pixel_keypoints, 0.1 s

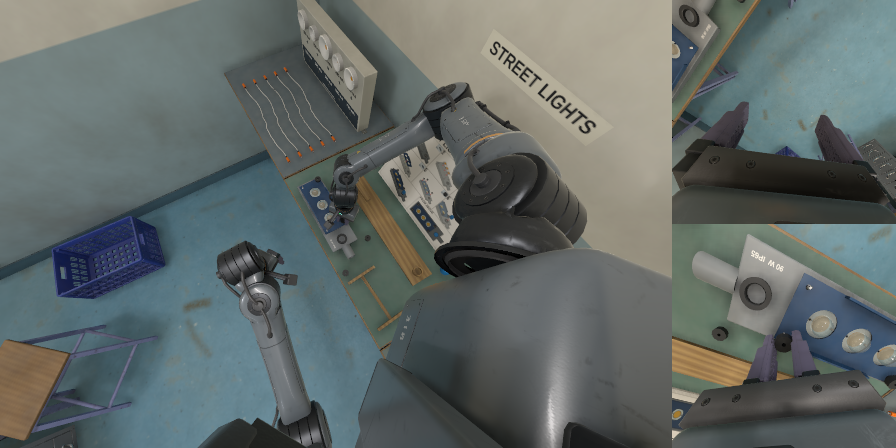R 29 -18 922, 0 35 94, -90 -41 16, 24. L -184 148 660, 0 35 94, -42 85 -32, 94. Base. Camera 1726, 0 -35 -94

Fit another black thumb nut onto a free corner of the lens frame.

R507473503510495503502489501 L419568500 B500500500
